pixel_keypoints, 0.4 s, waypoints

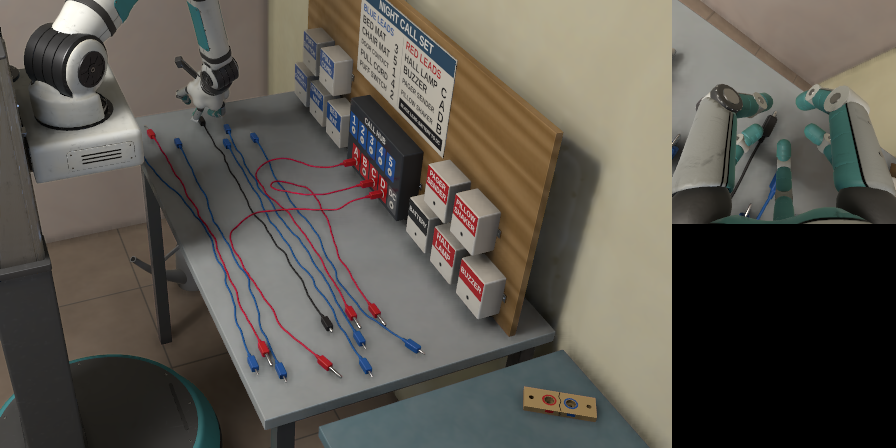R -353 -318 2280, -32 17 93, 95 10 31, 50, tips 0 -33 147, 32 -10 147, 19 27 147, -20 27 147, -32 -10 146. Base. Camera 1201, 5 -80 -60

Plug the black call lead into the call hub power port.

R374314510354331510377337509t500502500i498500500m499499500r500500500l501500500 B500500500
